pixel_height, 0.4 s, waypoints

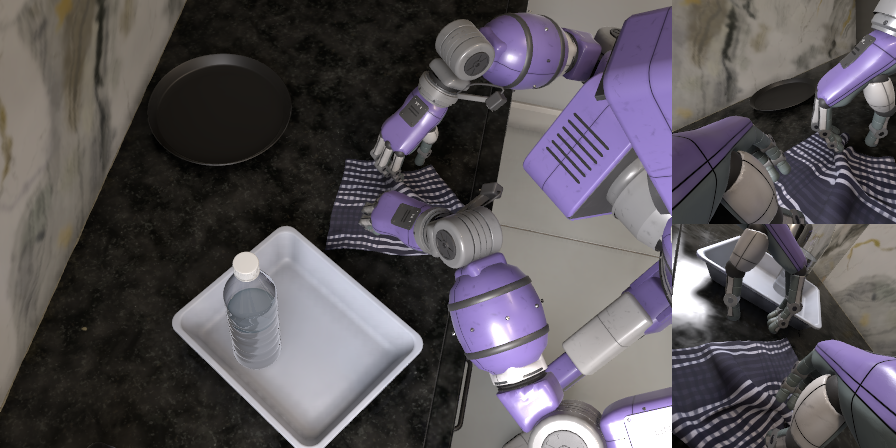R 136 1203 870, 3 100 3, -81 4 -58, 30, tips 15 24 124, 21 69 125, 4 69 125, -12 70 122. L 120 1183 748, 9 94 33, 87 9 -48, 40, tips 15 -19 125, 21 -75 125, 4 -75 125, -13 -75 122. Camera 1259, 1 85 53, 100 -2 0

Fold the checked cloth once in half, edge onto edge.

R429159057502486497499t500501500i500500500m500500500r500500500 L402223076500501500501t500500499i499500500
